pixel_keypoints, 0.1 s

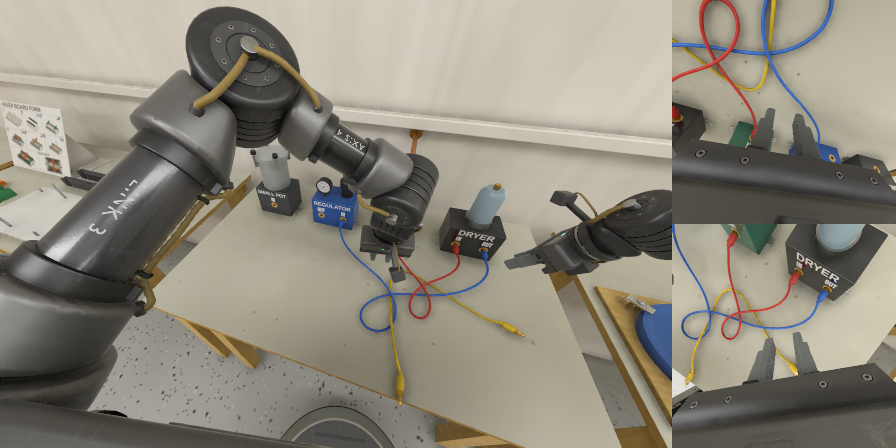R 399 81 493, -20 38 90, 89 -32 33, 26. L 115 84 576, 5 48 88, -99 -12 11, 26. Base. Camera 1432, 0 -72 -70

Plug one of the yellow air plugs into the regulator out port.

R743529501673559501685547500 L556530512543552516560562502 B500500500
